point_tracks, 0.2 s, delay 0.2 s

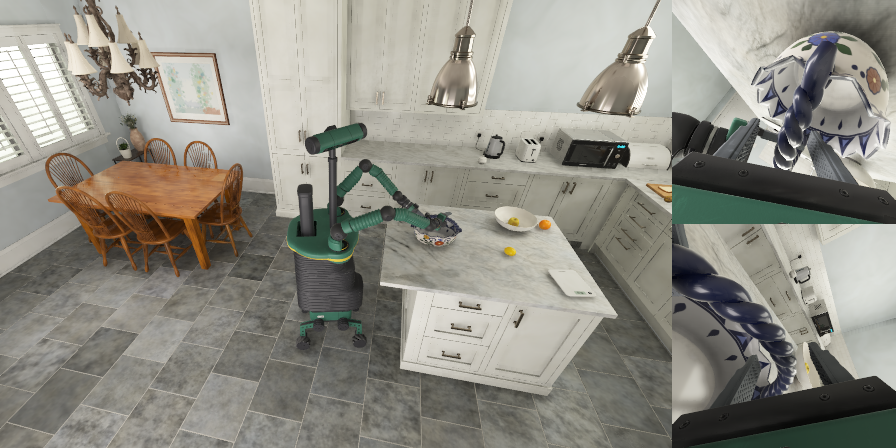R 759 -38 2097, 67 -19 72, 28 -83 -48, 70. L 622 -22 2119, 72 68 -16, 40 -22 89, 70. Base. Camera 1355, -1 -82 -57
0: (438.4, 220.7, 2.010)
1: (442.8, 222.9, 2.119)
2: (448.8, 211.8, 2.075)
10: (411.7, 208.3, 2.138)
11: (425.7, 218.5, 2.159)
12: (423.9, 221.3, 2.079)
base: (0.000, 0.000, 0.000)

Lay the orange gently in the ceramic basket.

0: (438.2, 220.6, 2.011)
1: (442.6, 222.8, 2.119)
2: (448.6, 211.7, 2.076)
10: (411.5, 208.2, 2.138)
11: (425.6, 218.5, 2.159)
12: (423.7, 221.2, 2.079)
